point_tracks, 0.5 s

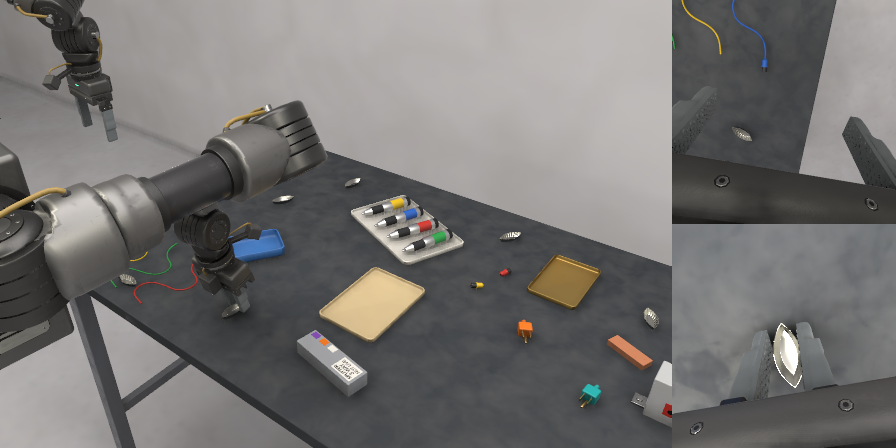R -192 152 1216, 18 71 68, 78 32 -54, 23. L -533 -216 1397, 2 84 54, -70 -37 61, 110. Base. Camera 796, -2 -84 -54
0: (217.5, 259.8, 1.134)
1: (229.1, 296.4, 1.227)
2: (244.5, 304.8, 1.204)
10: (85.3, 75.2, 1.332)
11: (84.9, 119.3, 1.436)
12: (112.0, 135.2, 1.357)
base: (0.000, 0.000, 0.000)

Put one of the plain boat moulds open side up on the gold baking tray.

0: (215.5, 247.0, 1.119)
1: (227.8, 285.2, 1.212)
2: (242.4, 293.0, 1.190)
